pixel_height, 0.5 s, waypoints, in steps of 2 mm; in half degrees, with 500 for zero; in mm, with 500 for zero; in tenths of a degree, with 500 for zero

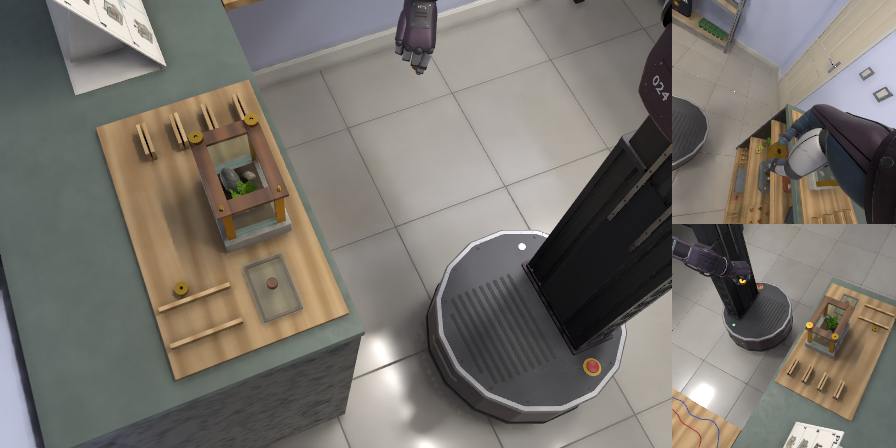R 167 974 751, 0 100 -1, -9 -1 -100, 11, tips 13 21 104, 13 53 106, 5 38 53, -9 36 47, -18 36 43. Base. Camera 2066, 2 91 42, 100 -2 0

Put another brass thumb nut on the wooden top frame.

R419061546501500500489t501509498i501490497m500500500r500499500l500500500 B638495603
